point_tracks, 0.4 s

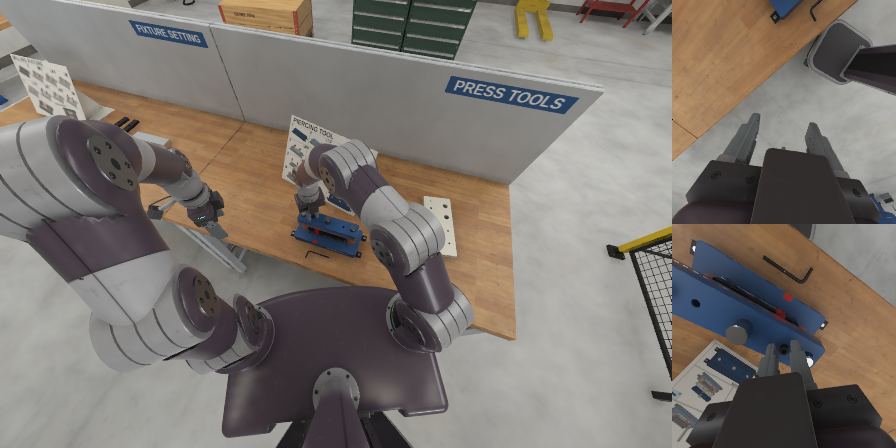R -90 -35 856, 0 50 87, -93 32 -18, 20. L -332 0 639, 0 50 87, 36 81 -46, 66. Base. Camera 866, 0 -50 -86
0: (308.2, 194.8, 0.752)
1: (316.5, 212.2, 0.859)
2: (306.6, 215.4, 0.852)
10: (195.9, 197.9, 0.535)
11: (220.4, 235.5, 0.619)
12: (216.7, 211.1, 0.659)
base: (0.000, 0.000, 0.000)

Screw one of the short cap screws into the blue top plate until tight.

0: (308.2, 194.7, 0.752)
1: (314.0, 213.0, 0.858)
2: (309.0, 214.6, 0.854)
10: (196.1, 197.9, 0.535)
11: (220.5, 235.4, 0.619)
12: (216.8, 211.0, 0.659)
